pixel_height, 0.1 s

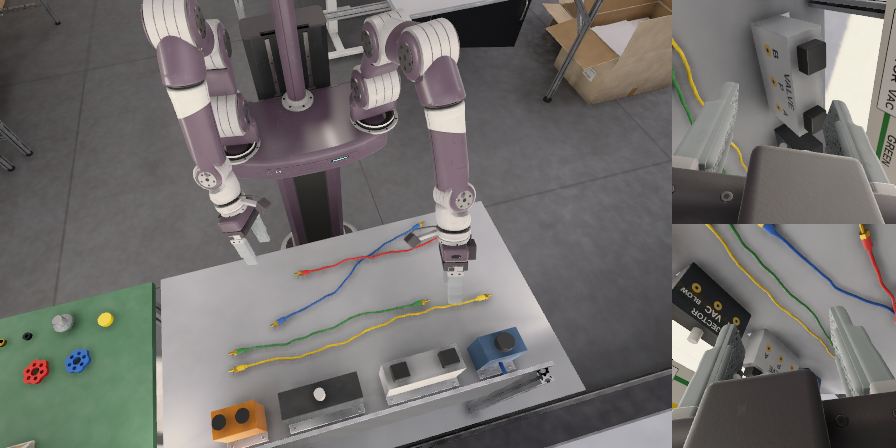R -228 819 436, 26 90 -35, 20 30 93, 68. L 222 825 330, 7 83 -55, -11 -54 -83, 68. Base. Camera 1073, -4 85 52, 100 5 0

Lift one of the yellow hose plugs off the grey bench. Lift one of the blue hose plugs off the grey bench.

R275262206498486514489 L465300208502483484489 B500500500
